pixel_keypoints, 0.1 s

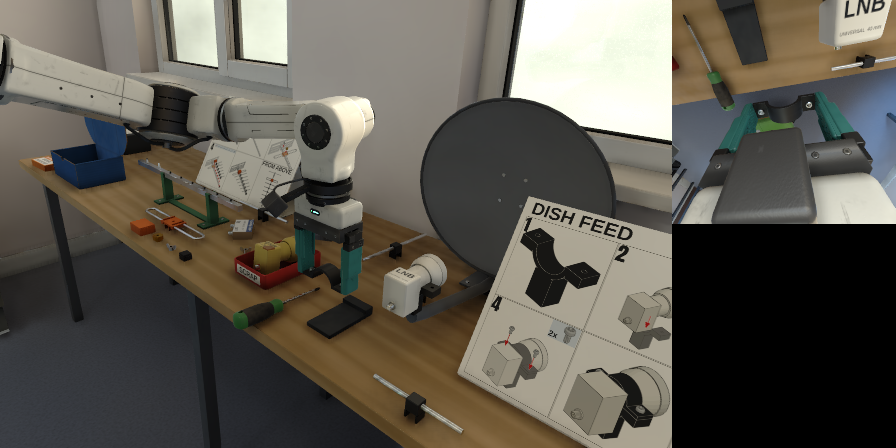R -14 75 755, -2 92 40, 72 29 -63, 83. Base. Camera 526, 2 -92 -39

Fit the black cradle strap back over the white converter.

R515424488489523486536554491 B500500500
